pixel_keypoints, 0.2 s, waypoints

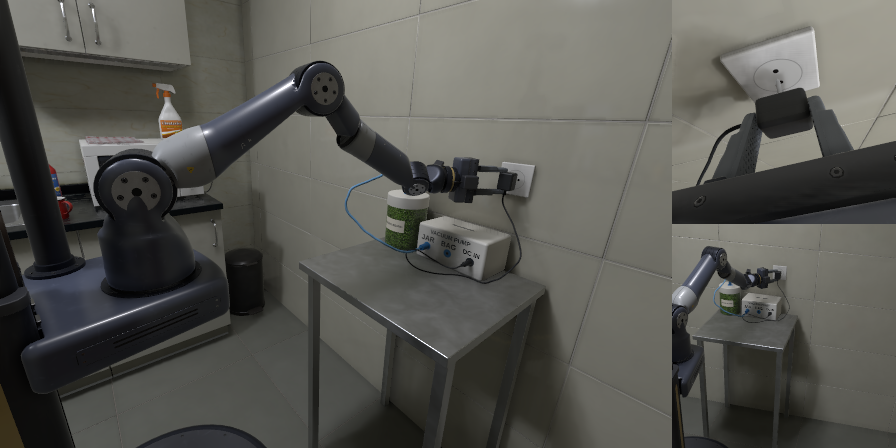R 423 -112 828, 100 2 6, 3 -95 -30, 45. Base. Camera 402, 3 -95 -31

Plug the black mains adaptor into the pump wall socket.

R618432507661450505664419508 B500500500
